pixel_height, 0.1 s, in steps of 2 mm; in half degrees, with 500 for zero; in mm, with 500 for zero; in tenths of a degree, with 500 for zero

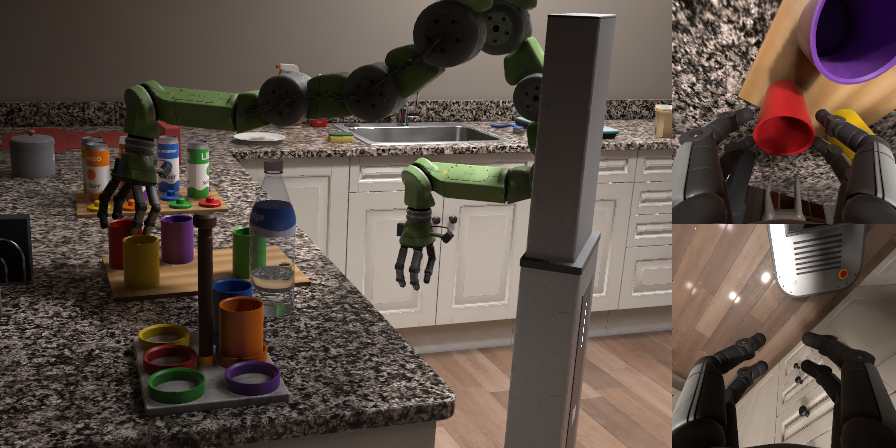R 212 662 1945, 0 100 0, -51 0 -86, 40, tips 18 -28 147, 18 28 146, -18 28 146, -18 -28 146. L -410 469 1657, -15 97 -20, 78 0 -62, 69, tips 19 42 146, 18 -42 146, -18 -43 147, -18 43 147. Base. Camera 1471, 1 26 96, 100 -3 0

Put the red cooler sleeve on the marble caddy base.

R414279405500500500501t500500500i500500500m500500500r500500500 L125227499500500500501t500500500i500500500m500500500r500500500 B500500500
